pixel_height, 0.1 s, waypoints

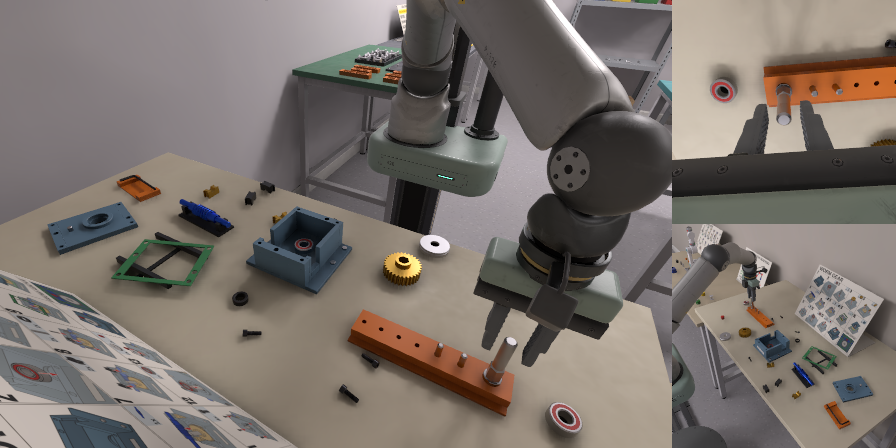R 208 334 240, 0 100 0, -88 0 47, 32. Base. Camera 421, 2 59 81, 100 -4 0

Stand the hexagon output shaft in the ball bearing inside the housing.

R507345083500500500500 B500501500
